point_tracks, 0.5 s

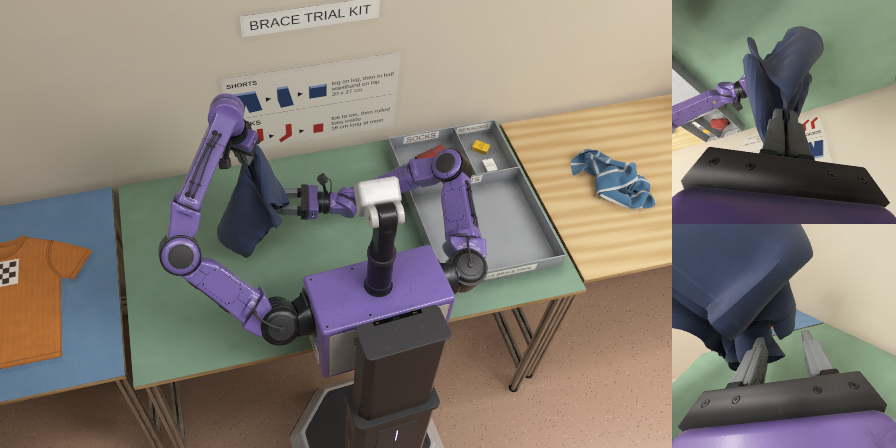R -175 -66 2053, -100 -2 -9, -4 -80 60, 49. L -230 -169 1792, 9 39 92, -92 -31 23, 7. Base. Camera 1770, 1 -60 -80
0: (316.1, 201.2, 2.063)
1: (274.9, 209.7, 2.032)
2: (275.2, 191.4, 2.073)
10: (234.1, 132.9, 1.682)
11: (239.9, 155.2, 1.795)
12: (249.6, 158.3, 1.789)
base: (0.000, 0.000, 0.000)

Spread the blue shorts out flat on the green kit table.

0: (315.3, 201.2, 2.063)
1: (274.1, 209.6, 2.032)
2: (274.4, 191.3, 2.074)
10: (234.2, 132.8, 1.681)
11: (240.5, 155.2, 1.794)
12: (249.2, 158.0, 1.788)
